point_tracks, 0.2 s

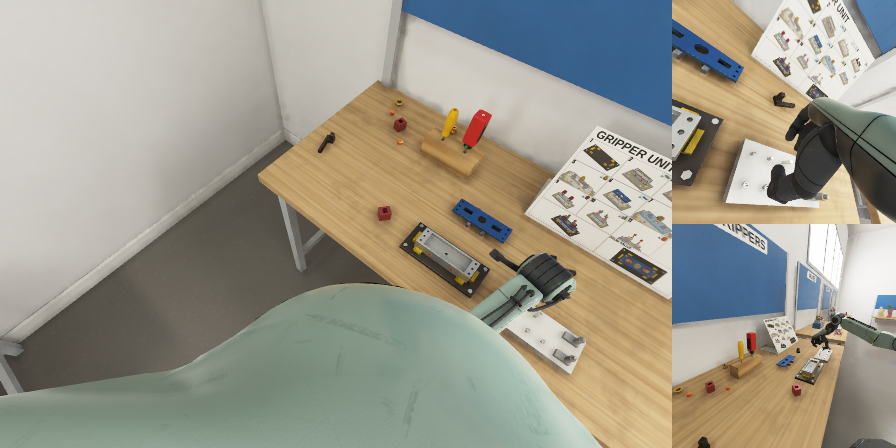R 484 182 826, 3 64 76, 86 -41 31, 29, tips 21 21 133, 22 85 131, 8 52 90, -13 48 79. Base. Camera 887, 0 -51 -86
0: (549.9, 270.0, 0.734)
1: (520.9, 300.2, 0.819)
2: (534.2, 291.0, 0.834)
3: (0.021, 0.021, 0.133)
4: (0.022, 0.085, 0.131)
5: (0.008, 0.052, 0.090)
6: (-0.013, 0.048, 0.079)
base: (0.000, 0.000, 0.000)

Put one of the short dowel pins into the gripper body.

0: (551.8, 271.2, 0.734)
1: (524.8, 301.0, 0.819)
2: (535.2, 293.8, 0.831)
3: (0.022, 0.030, 0.129)
4: (0.023, 0.080, 0.131)
6: (-0.013, 0.049, 0.079)
